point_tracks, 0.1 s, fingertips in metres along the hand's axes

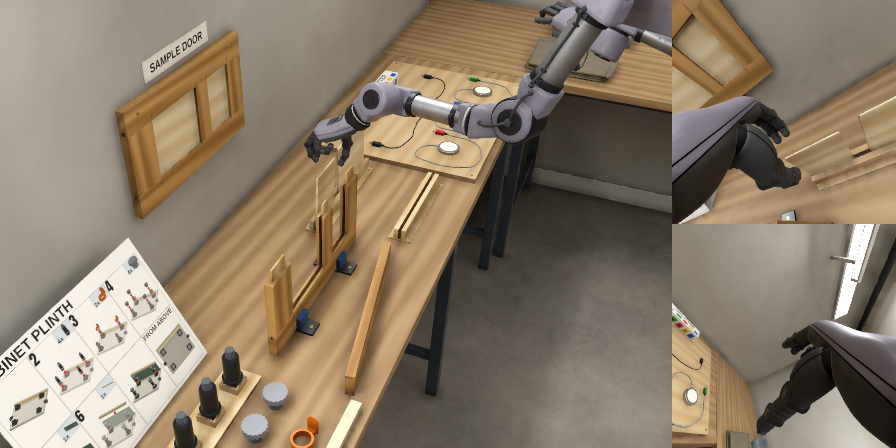R 602 -526 2027, -2 -3 100, -63 -77 -4, 96, tips 15 -12 123, 26 105 124, 5 106 125, -16 106 122, -40 102 103. L -17 -161 1789, -10 78 61, 95 25 -17, 46, tips 15 -16 124, 23 -78 125, 5 -76 125, -11 -40 67, -27 -37 60. Base. Camera 2010, 1 -80 -60
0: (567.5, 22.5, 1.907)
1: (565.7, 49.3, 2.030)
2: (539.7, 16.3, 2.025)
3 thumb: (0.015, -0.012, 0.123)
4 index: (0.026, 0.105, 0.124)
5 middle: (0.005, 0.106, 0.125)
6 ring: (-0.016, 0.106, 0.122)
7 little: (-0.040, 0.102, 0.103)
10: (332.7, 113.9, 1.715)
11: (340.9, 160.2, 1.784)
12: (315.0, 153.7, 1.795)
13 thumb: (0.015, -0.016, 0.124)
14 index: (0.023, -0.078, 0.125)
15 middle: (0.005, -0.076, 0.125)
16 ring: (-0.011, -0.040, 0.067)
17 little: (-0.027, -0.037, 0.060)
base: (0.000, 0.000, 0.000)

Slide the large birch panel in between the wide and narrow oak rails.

0: (567.5, 22.5, 1.907)
1: (565.7, 49.4, 2.030)
2: (539.7, 16.4, 2.025)
10: (332.7, 119.0, 1.725)
11: (337.8, 164.2, 1.794)
12: (317.1, 159.0, 1.802)
13 thumb: (0.015, -0.024, 0.124)
14 index: (0.023, -0.073, 0.125)
15 middle: (0.005, -0.071, 0.125)
16 ring: (-0.011, -0.040, 0.066)
17 little: (-0.027, -0.038, 0.059)
